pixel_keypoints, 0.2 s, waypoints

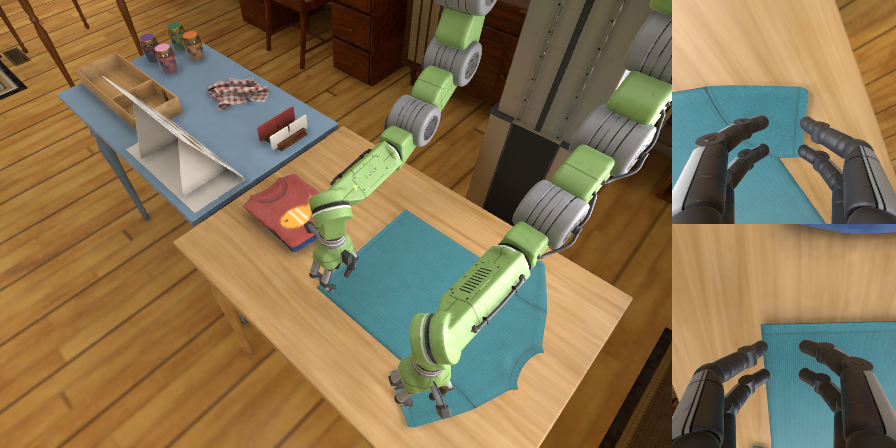R -3 127 1072, 3 63 78, 70 -57 43, 34, tips 18 -25 147, 18 25 146, -18 25 146, -18 -25 146. L 168 341 890, 3 63 78, -97 21 -13, 34, tips 18 25 147, 18 -25 147, -18 -25 147, -18 25 147. Base. Camera 972, -4 -63 -78

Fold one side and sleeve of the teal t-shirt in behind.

R496535506t500501499i500500500m500500500r500500500 L587716507566754506594743507t500500500i500500500m500500500r500500500 B500500500
